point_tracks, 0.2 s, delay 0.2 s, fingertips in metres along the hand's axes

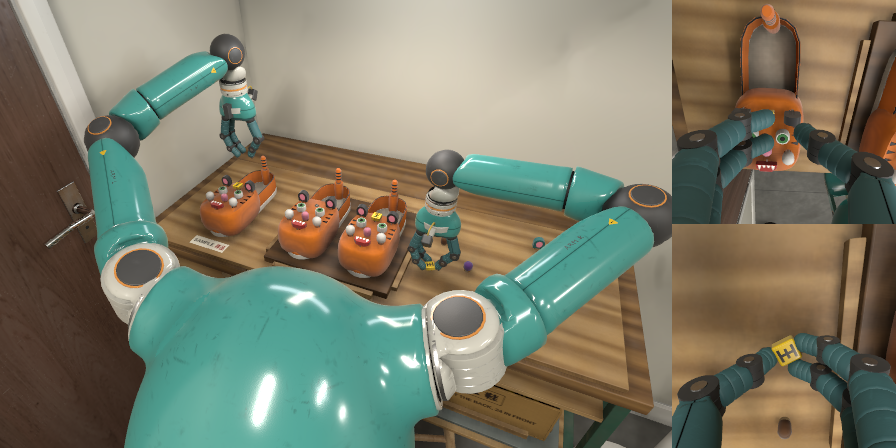R 210 84 905, 3 78 62, -91 -24 35, 10, tips 0 -14 145, 12 16 147, -12 10 145. L -226 -182 1028, 2 78 62, 91 24 -33, 16, tips 0 17 146, 12 -16 147, -12 -16 146. Base. Camera 678, -3 -78 -62
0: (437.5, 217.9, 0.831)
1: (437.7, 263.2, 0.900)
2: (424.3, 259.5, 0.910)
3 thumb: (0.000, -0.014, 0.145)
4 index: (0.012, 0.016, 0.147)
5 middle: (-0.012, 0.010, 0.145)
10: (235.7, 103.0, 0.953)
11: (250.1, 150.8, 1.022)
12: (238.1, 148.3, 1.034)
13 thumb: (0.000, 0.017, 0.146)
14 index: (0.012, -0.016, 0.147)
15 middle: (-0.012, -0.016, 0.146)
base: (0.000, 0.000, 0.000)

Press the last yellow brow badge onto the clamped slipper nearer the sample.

0: (436.9, 222.9, 0.839)
1: (434.9, 266.7, 0.910)
2: (425.8, 264.2, 0.917)
3 thumb: (0.000, -0.004, 0.141)
4 index: (0.012, 0.001, 0.141)
10: (235.7, 103.1, 0.953)
11: (250.1, 150.9, 1.022)
12: (238.0, 148.4, 1.034)
